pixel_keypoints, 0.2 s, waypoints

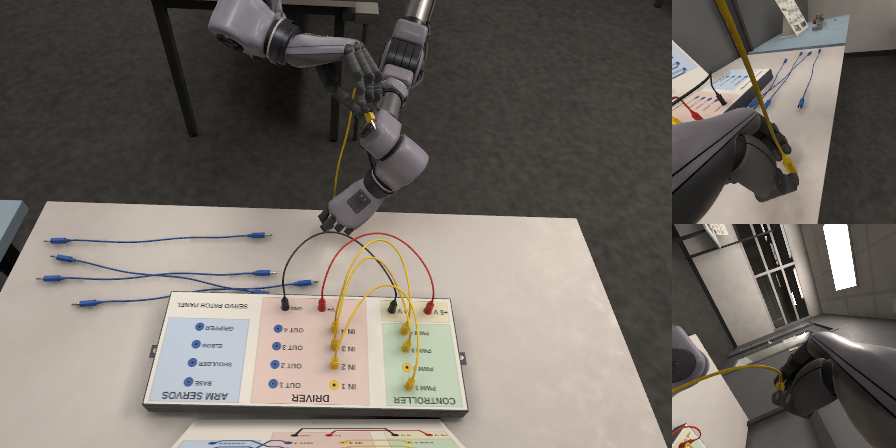R 44 -183 707, 49 84 24, 86 -42 -29, 5, tips 15 35 124, 21 56 126, 5 55 125, -11 49 122, -29 50 109. L -1 -17 1019, -22 30 93, 75 -55 36, 26, tips 15 -27 124, 22 -69 125, 5 -68 125, -11 -40 66, -27 -38 59. Base. Camera 839, 4 -61 -79

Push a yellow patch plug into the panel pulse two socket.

R489213500522327499534317501t503517494i499484493m500498499r500500500l500500500 L512458499505480498492495501t500497500i500504500m500505500r500500501l500501500 B500500500
